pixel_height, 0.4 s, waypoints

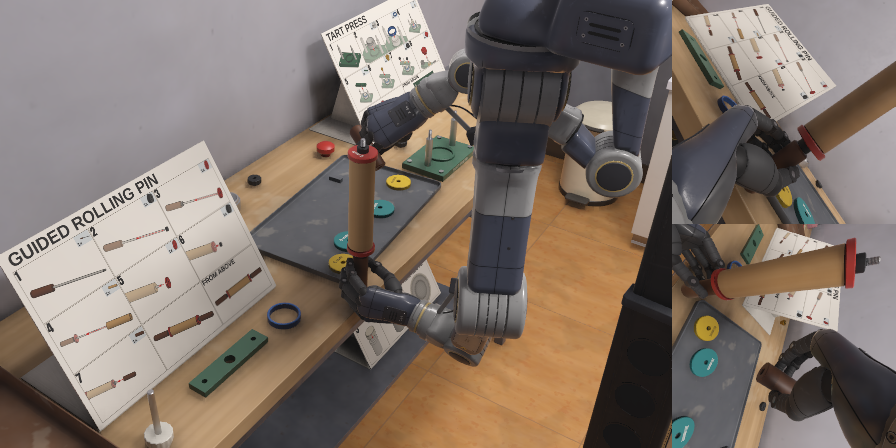R 67 688 1232, -36 79 50, -80 2 -61, 22, tips 16 28 124, 23 65 125, 7 65 125, -10 42 56, -22 42 51. L 44 838 1090, -39 -13 91, 91 11 41, 20, tips 15 -28 125, 21 -64 126, 5 -63 125, -12 -61 121, -28 -59 108. Base. Camera 904, 0 57 82, 100 0 0

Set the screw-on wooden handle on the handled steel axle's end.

R371120303541514524485t501516496i499491497m500491497r500500500l501499501 L359265063499500500485t498469488i499518494m499506498r500503499l500501500 B500500500
